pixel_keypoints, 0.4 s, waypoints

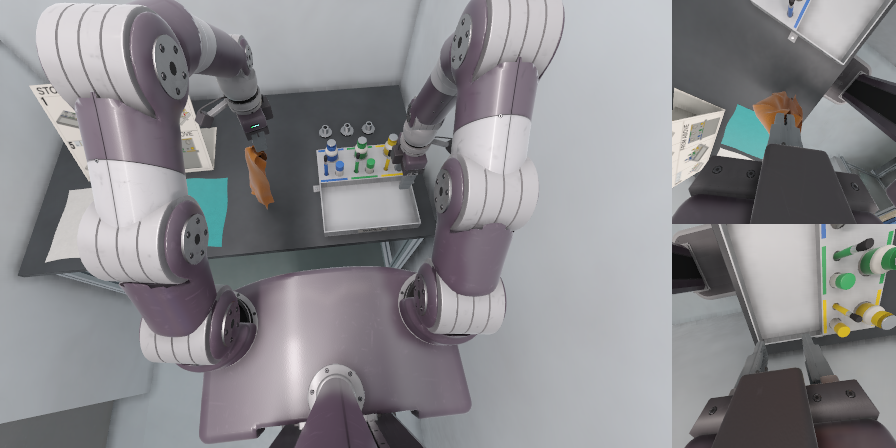R 181 -131 792, 0 41 91, -10 -91 41, 50. L -182 -191 698, 0 41 91, 42 83 -38, 2. Base. Head -6 66. Camera 854, 0 -41 -91

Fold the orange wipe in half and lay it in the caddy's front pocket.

R576384501568443501563411501 L410323497424388496423374501 B500500500
